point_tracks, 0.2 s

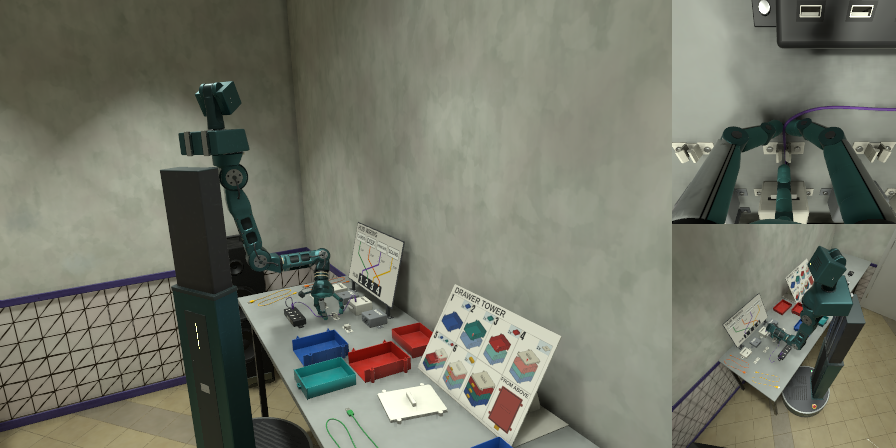R -42 380 1926, 12 96 25, 12 -27 96, 42, tips 0 -11 153, 9 5 152, -58 34 152. Base. Camera 825, -6 -97 -23
0: (321.3, 287.7, 1.895)
1: (323.9, 317.8, 1.896)
2: (326.1, 310.9, 1.956)
3: (0.000, -0.011, 0.153)
4: (0.009, 0.005, 0.152)
5: (-0.058, 0.034, 0.152)
base: (0.000, 0.000, 0.000)

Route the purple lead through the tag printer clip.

0: (323.1, 287.9, 1.900)
1: (325.2, 318.1, 1.899)
2: (327.3, 311.4, 1.959)
3: (0.000, -0.010, 0.153)
5: (-0.058, 0.033, 0.152)
